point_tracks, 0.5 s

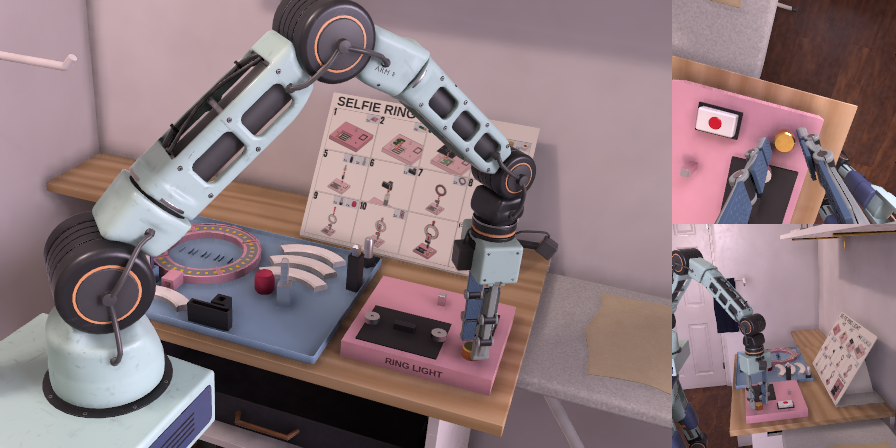R 214 173 1205, -6 89 45, 16 46 -87, 40. Base. Camera 754, 5 -89 -45
0: (485.5, 268.5, 1.150)
1: (468.3, 324.8, 1.231)
2: (480.7, 347.5, 1.179)
base: (0.000, 0.000, 0.000)

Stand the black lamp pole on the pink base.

0: (444.4, 222.9, 1.194)
1: (426.7, 281.7, 1.270)
2: (444.5, 298.2, 1.228)
